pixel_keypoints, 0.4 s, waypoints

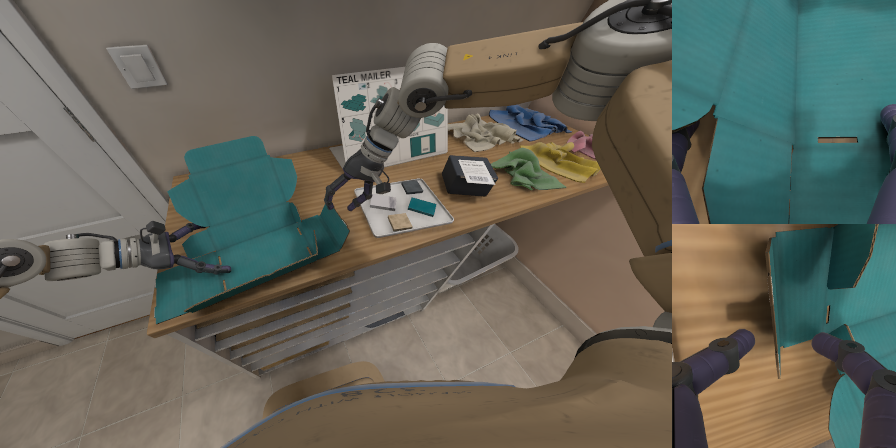R 14 -46 553, -41 65 64, -85 -2 -53, 42, tips 0 -30 146, 0 28 146. L -299 50 563, 71 -5 70, 51 72 -47, 126, tips 0 79 143, 0 -72 146. Base. Camera 481, 0 -65 -76

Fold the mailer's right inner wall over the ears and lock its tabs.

R529415504517472515494473506t500500500i500500500 L321541508389563515374501503t500491504i500500500 B500500500
